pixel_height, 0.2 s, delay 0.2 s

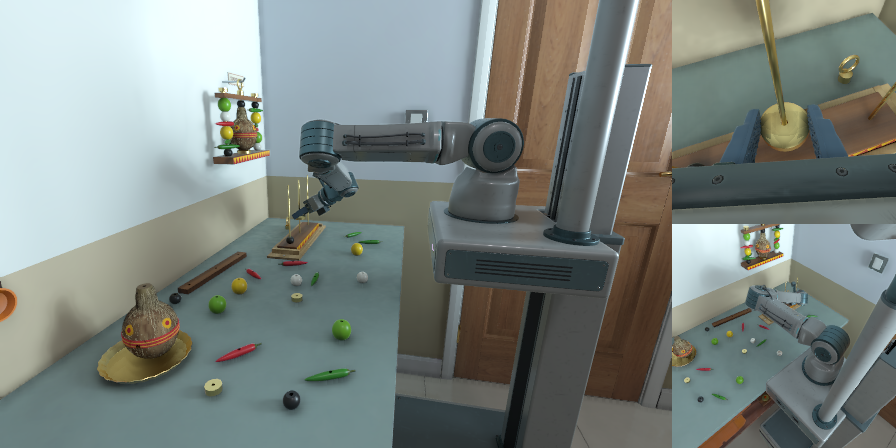R -131 330 1248, -74 56 37, 44 1 90, 44. Base. Camera 434, 0 28 96, 100 -1 0

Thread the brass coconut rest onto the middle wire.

R299228048500500500494 B500500500
